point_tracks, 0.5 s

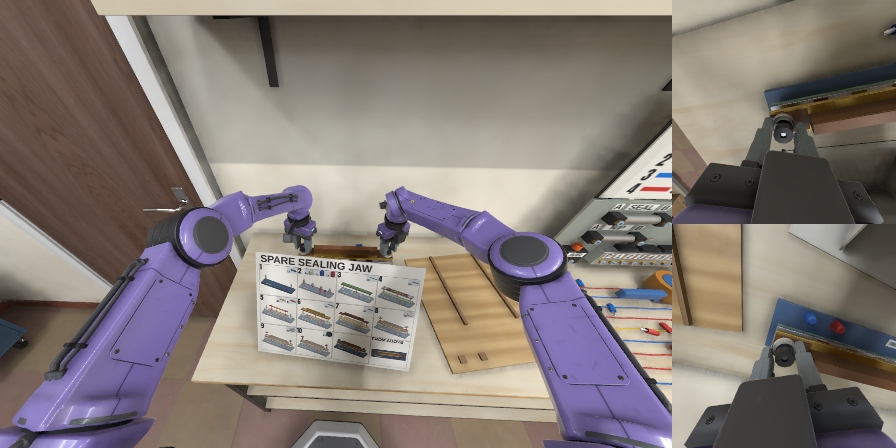R 184 89 786, 0 73 69, -90 30 -32, 33. L -116 80 796, 0 73 69, 90 29 -31, 33. Base. Camera 707, 0 -72 -69
0: (393.4, 223.7, 0.704)
1: (393.5, 245.9, 0.794)
2: (381.1, 251.0, 0.778)
10: (298.6, 220.8, 0.714)
11: (308.7, 248.0, 0.788)
12: (296.0, 243.2, 0.804)
base: (0.000, 0.000, 0.000)

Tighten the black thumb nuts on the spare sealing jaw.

0: (393.4, 223.1, 0.702)
1: (385.7, 242.3, 0.803)
2: (389.1, 253.8, 0.765)
10: (298.4, 220.2, 0.712)
11: (308.0, 241.3, 0.807)
12: (296.0, 248.9, 0.782)
